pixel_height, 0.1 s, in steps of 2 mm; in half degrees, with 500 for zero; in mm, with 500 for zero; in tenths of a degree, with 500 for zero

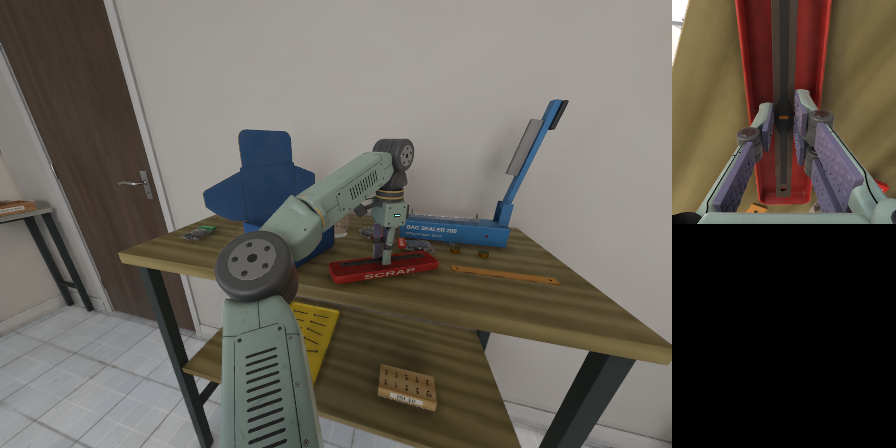R 123 273 510, 0 100 0, -24 0 97, 18. Base. Camera 1386, 0 35 94, 100 0 0

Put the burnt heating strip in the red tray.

R383261547499500500510 B500500500
